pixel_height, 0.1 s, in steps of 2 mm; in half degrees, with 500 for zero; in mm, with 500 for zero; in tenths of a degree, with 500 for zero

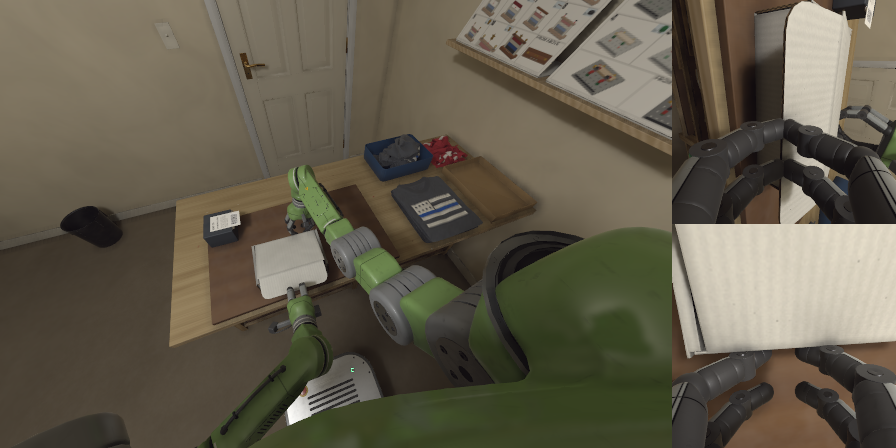R -144 727 509, -16 99 -6, -93 -17 -33, 17, tips 19 -17 147, 18 17 147, -18 17 147, -18 -17 146. L -120 697 247, -27 58 77, -19 -81 55, 0, tips 18 4 145, 18 -5 145, -18 -5 145, -18 5 145. Base. Camera 1588, 0 81 59, 100 0 0

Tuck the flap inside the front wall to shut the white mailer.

R298228430500500500501t500500500i500500499m500500500r500501500 L296288448502500501500t500498499i500505498m500505497r500494497 B500500500
